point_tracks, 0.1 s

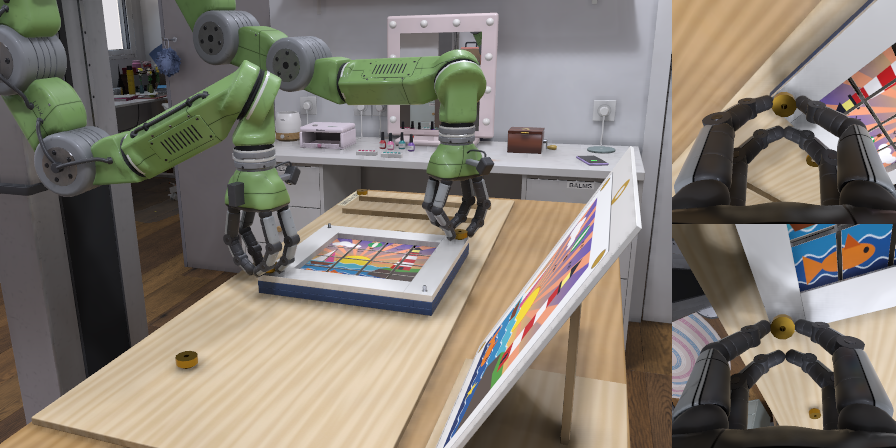R -111 61 989, 3 96 29, 81 14 -56, 24, tips 18 -21 148, 18 19 148, -18 9 143, -18 -7 143. L 206 6 1145, 3 96 29, -91 14 -38, 22, tips 19 19 147, 18 -19 147, -18 -6 143, -18 7 143. Base. Camera 400, -3 -96 -29
0: (255.8, 185.9, 0.955)
1: (250.1, 261.2, 1.002)
2: (272.2, 266.5, 0.977)
3: (0.018, -0.021, 0.148)
4: (0.018, 0.019, 0.148)
5: (-0.018, 0.009, 0.143)
6: (-0.018, -0.007, 0.143)
10: (455.2, 158.4, 1.111)
11: (443.3, 228.3, 1.137)
12: (463.8, 224.8, 1.153)
13: (0.019, 0.019, 0.147)
14: (0.018, -0.019, 0.147)
15: (-0.018, -0.006, 0.143)
16: (-0.018, 0.007, 0.143)
base: (0.000, 0.000, 0.000)

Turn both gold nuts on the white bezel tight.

0: (260.7, 185.6, 0.952)
1: (249.8, 263.3, 0.990)
2: (281.3, 264.3, 0.982)
3: (0.018, -0.025, 0.147)
4: (0.018, 0.023, 0.147)
5: (-0.018, 0.015, 0.144)
6: (-0.018, -0.014, 0.144)
10: (453.2, 157.7, 1.111)
11: (442.2, 228.3, 1.134)
12: (460.8, 223.5, 1.157)
13: (0.019, 0.020, 0.147)
14: (0.018, -0.021, 0.147)
15: (-0.018, -0.008, 0.143)
16: (-0.018, 0.009, 0.143)
